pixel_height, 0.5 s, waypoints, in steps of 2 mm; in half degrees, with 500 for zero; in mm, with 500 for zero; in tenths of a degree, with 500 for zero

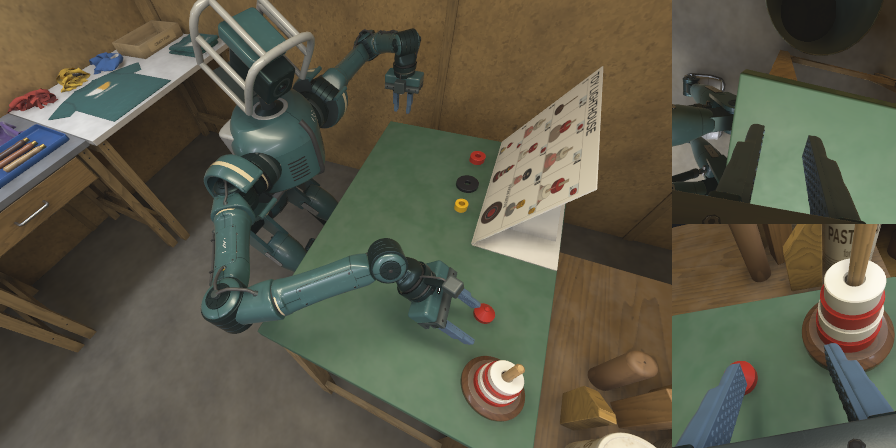R 174 601 205, 71 64 -30, -39 0 -92, 63. L 146 624 940, 0 100 1, 89 1 -46, 32. Base. Camera 1506, -10 79 60, 99 13 0

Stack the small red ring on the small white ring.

R458234448500474500500 L402107441 B500500500
